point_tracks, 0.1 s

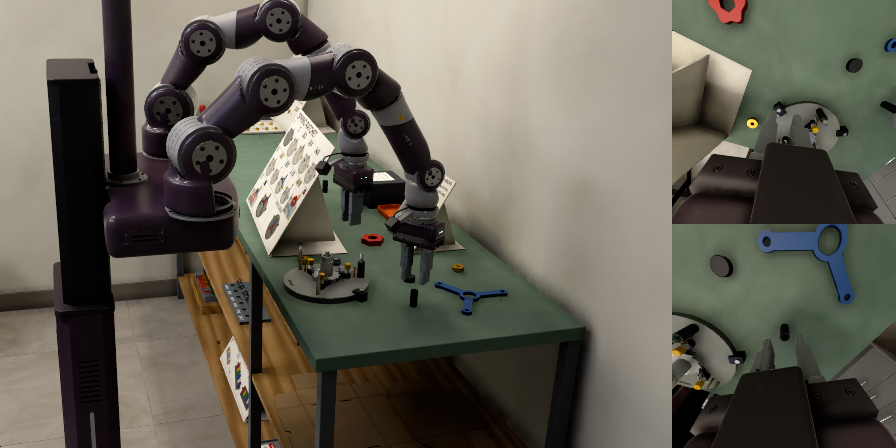R 165 107 1747, -5 94 33, 84 22 -49, 32. L 35 -15 1910, -3 94 34, 49 32 -81, 22. Base. Camera 756, 4 -94 -34
0: (419.2, 219.9, 1.707)
1: (403.4, 271.1, 1.760)
2: (425.5, 277.3, 1.734)
10: (352.2, 165.8, 1.869)
11: (354.8, 219.3, 1.893)
12: (345.6, 213.6, 1.927)
base: (0.000, 0.000, 0.000)

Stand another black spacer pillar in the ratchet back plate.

0: (419.2, 223.1, 1.709)
1: (403.5, 274.0, 1.763)
2: (425.6, 280.3, 1.737)
10: (352.6, 165.8, 1.868)
11: (355.0, 219.4, 1.893)
12: (345.8, 213.6, 1.927)
